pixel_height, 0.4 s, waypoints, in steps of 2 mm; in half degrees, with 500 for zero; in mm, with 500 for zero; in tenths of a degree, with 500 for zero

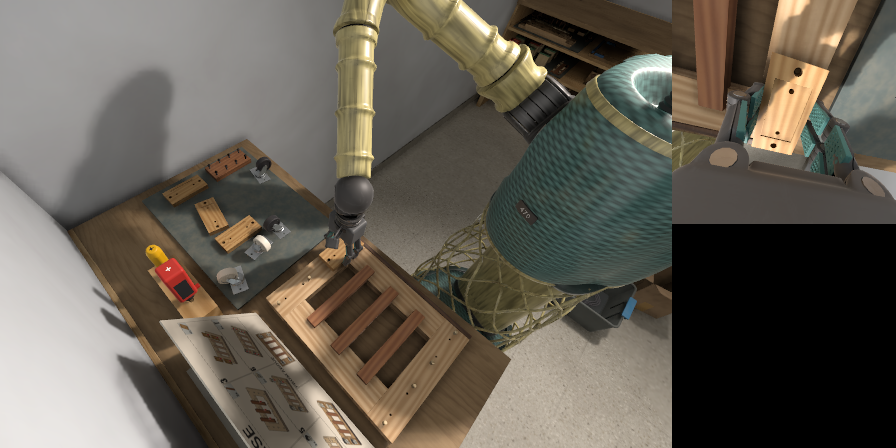R 75 739 441, -1 100 0, -69 -1 72, 57. Base. Camera 1652, 6 81 58, 100 -8 0

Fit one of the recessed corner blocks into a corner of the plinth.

R341249453499500499490 B500500500
